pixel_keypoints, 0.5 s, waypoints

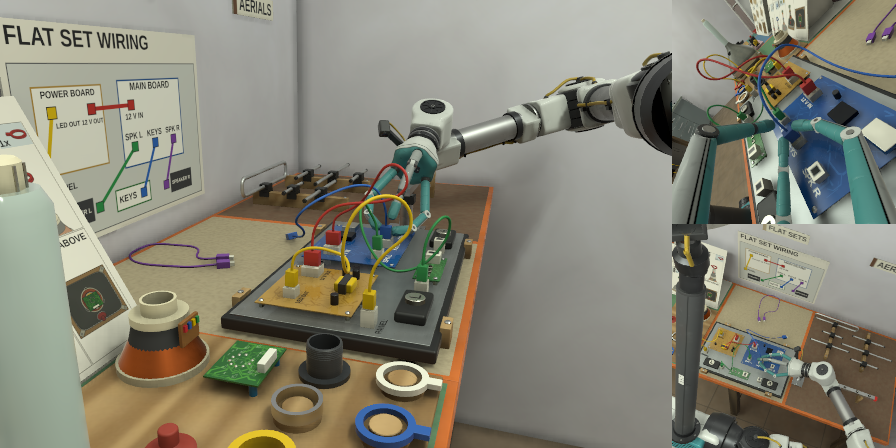R 83 -1 823, -34 66 -67, -15 66 73, 21, tips 0 -20 199, 16 9 200, -11 6 200. Base. Camera 1042, 1 -96 -29

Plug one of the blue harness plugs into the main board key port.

R572428500554490508550504492t500500500i481490494m521493494 B500500500
